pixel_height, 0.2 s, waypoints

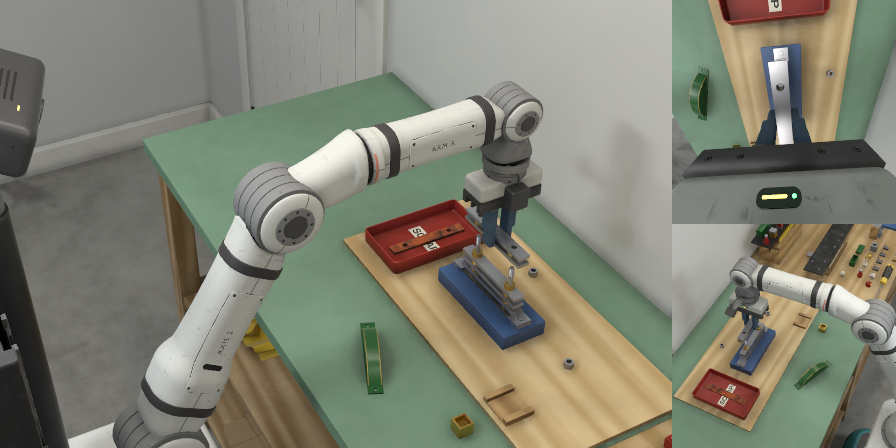R 242 996 1245, 0 100 -1, 88 1 47, 20. Base. Camera 1154, -1 62 79, 100 1 0

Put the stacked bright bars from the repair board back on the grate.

R496237152500500500480 B500500500
